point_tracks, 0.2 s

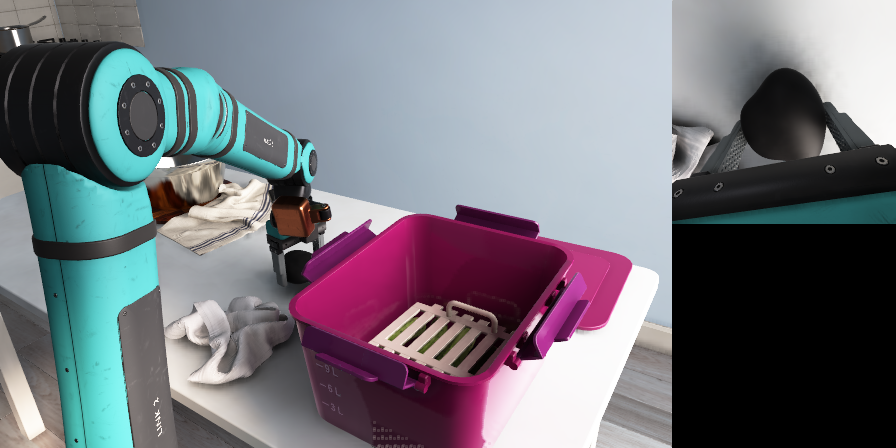R -69 90 1124, 6 90 43, 71 -34 61, 86. Camera 606, -6 -90 -44
0: (294.2, 213.3, 1.072)
1: (279.0, 279.4, 1.092)
2: (319.6, 258.4, 1.156)

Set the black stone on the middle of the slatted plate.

0: (292.4, 181.0, 1.037)
1: (278.9, 248.7, 1.061)
2: (316.8, 230.4, 1.119)
